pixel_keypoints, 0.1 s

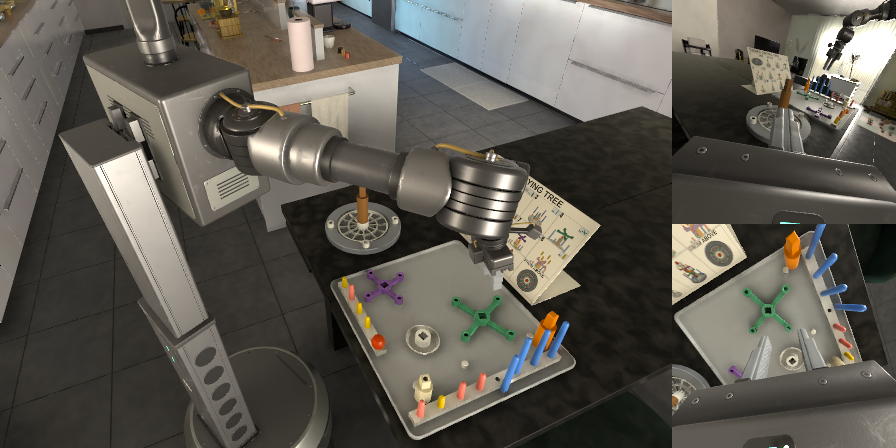R 358 122 952, 25 73 64, 14 62 -77, 38. L -147 -213 1470, 88 26 -39, -47 58 -66, 0. Base. Camera 1753, -5 -77 -64

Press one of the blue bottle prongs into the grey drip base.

R673557463667595467679624466 L430399500455412498460406503
